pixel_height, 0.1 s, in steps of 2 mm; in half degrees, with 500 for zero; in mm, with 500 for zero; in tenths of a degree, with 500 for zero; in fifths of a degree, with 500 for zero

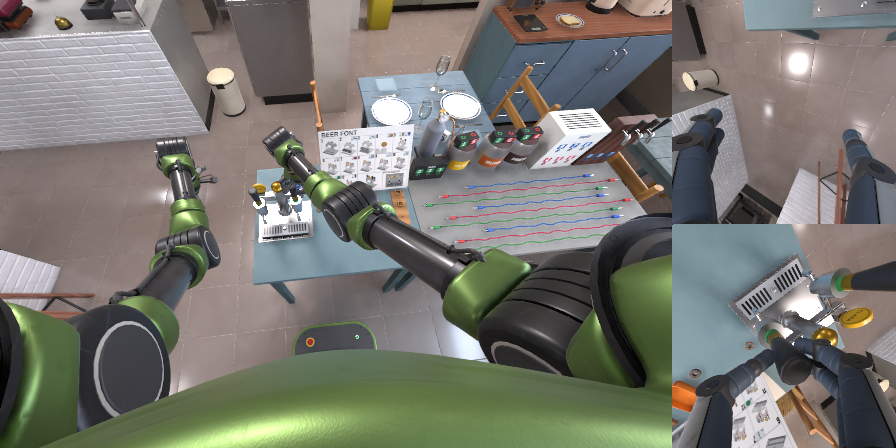R -157 772 533, -26 96 12, -89 -29 36, 21, tips 0 -18 145, 12 19 146, -12 20 147. L -504 772 541, -21 88 43, 5 45 -89, 126, tips 0 75 145, 12 -74 147, -12 -74 147. Base. Head -6 63. Camera 1816, 0 89 45, 100 0 0

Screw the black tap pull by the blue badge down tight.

R292189522499572501485t500516494i500488496m500486496 L200187522 B500500500 E499500
